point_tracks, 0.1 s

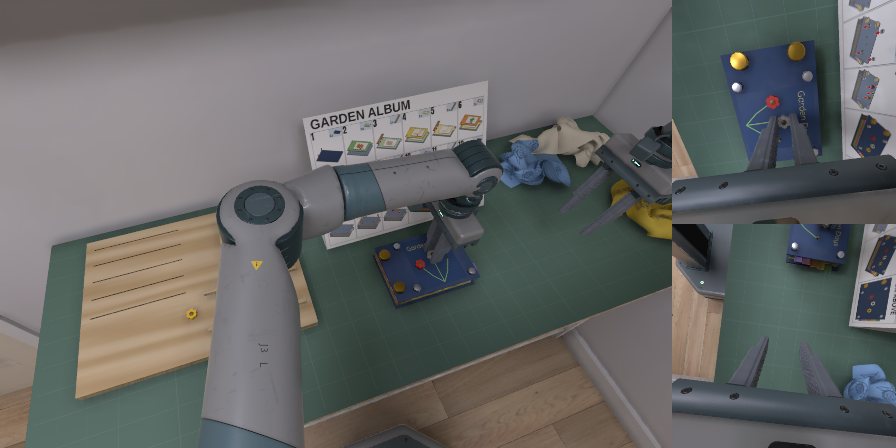R 491 -11 727, -26 62 74, -32 -78 54, 50. L 210 61 774, -1 57 82, -31 -78 54, 19. Base. Camera 1522, 1 -57 -82
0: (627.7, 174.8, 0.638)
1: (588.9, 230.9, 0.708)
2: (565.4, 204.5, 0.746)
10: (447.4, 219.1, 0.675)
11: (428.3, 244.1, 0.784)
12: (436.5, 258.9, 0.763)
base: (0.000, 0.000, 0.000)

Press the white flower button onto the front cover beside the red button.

10: (446.4, 221.6, 0.681)
11: (429.5, 249.5, 0.784)
12: (433.7, 257.2, 0.774)
